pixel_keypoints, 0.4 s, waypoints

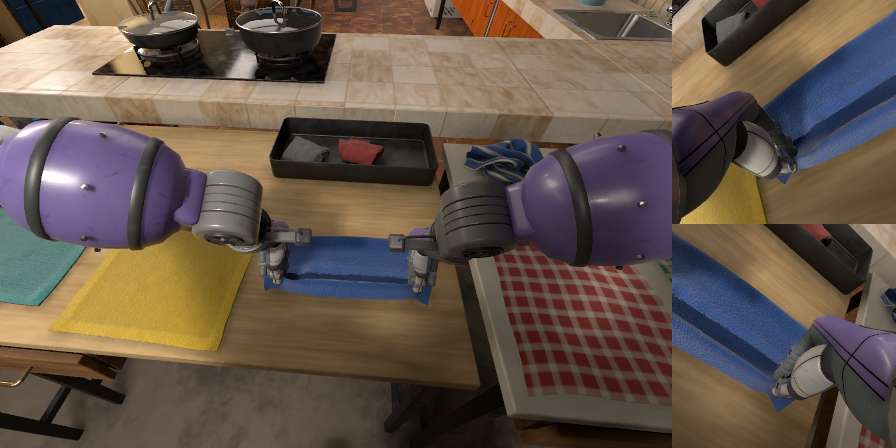R 139 99 514, -1 83 56, 5 -56 83, 0, tips 14 36 126, 20 52 126, 4 50 126, -12 47 122. L -102 87 524, -2 83 56, -5 56 -83, 1, tips 15 -35 125, 23 -51 126, 4 -51 125, -13 -48 122. Base. Head 0 49. Camera 1304, 0 -66 -75

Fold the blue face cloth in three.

R589480533579577511577566512t504529489i499484494m501493496r500501500 L437469533442563515443555508t503473489i497514494m500506497r500500500 B500500500 E500500
